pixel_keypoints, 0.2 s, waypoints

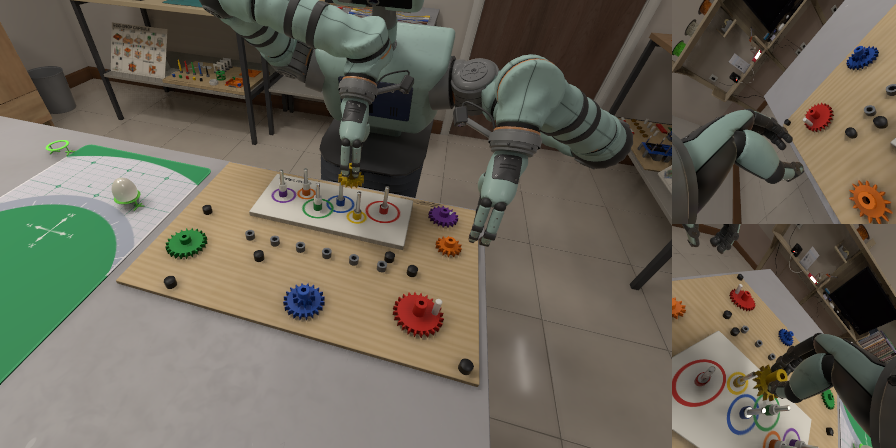R 30 -100 635, -3 73 68, -28 65 -71, 10, tips 12 26 105, 21 48 106, 6 50 105. L 214 6 532, -3 74 67, 29 -64 71, 29, tips 13 -19 104, 20 -60 105, 5 -60 105. Base. Camera 482, 3 -74 -67

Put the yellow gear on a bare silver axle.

R530332500525422492522431504t501514496i498492497m500494497 L669402500641490497641518503t500500500i499500500m500500500
